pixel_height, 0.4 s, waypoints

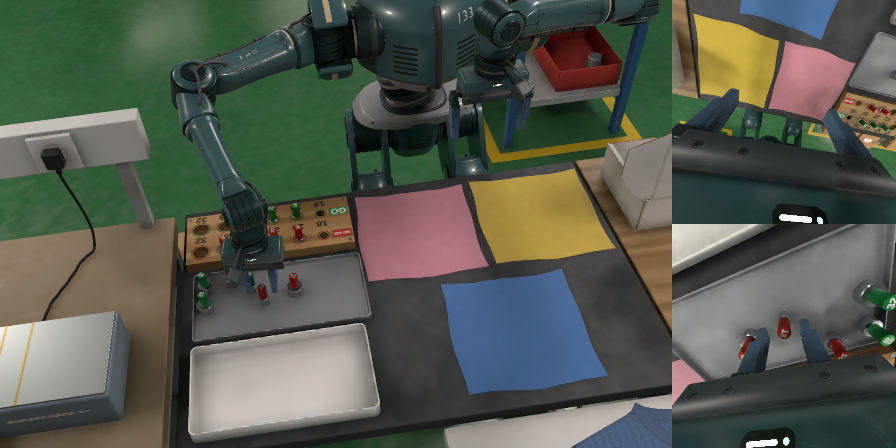R -223 1038 852, 0 100 1, -100 0 -1, 40. L 215 783 984, 0 100 0, -99 0 -15, 110. Base. Camera 1097, -5 72 70, 100 7 0

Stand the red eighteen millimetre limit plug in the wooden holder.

R261290043500500500500 L487126314 B500500500
